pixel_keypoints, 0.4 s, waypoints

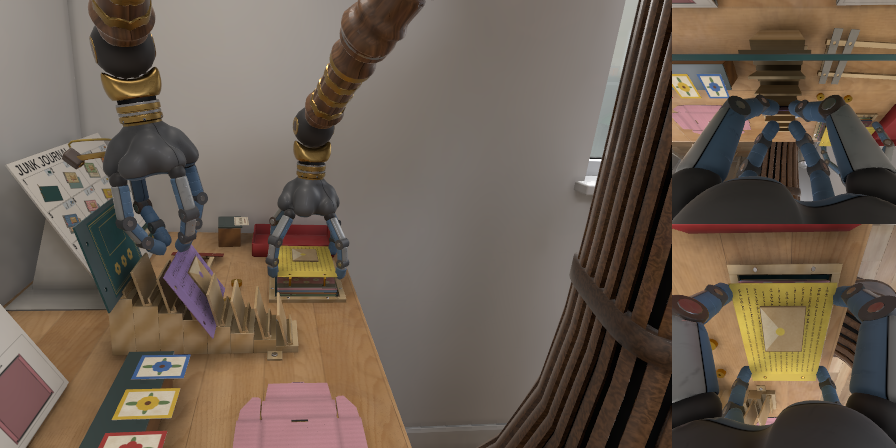R -66 74 1008, -8 95 30, 78 24 -58, 172, tips 0 -98 180, 93 0 179, 1 93 179, -94 -2 179. L -257 23 725, 12 94 32, -78 -11 61, 28, tips 0 23 179, 24 0 179, 0 -24 178, -24 0 179. Base. Camera 434, 6 -95 -30

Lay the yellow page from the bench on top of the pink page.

R472476503439537501502574505t500500500i500500500m500500500r500501500 L323433512336538512353544512t500499500i499500500m500501499r501500500 B501500500
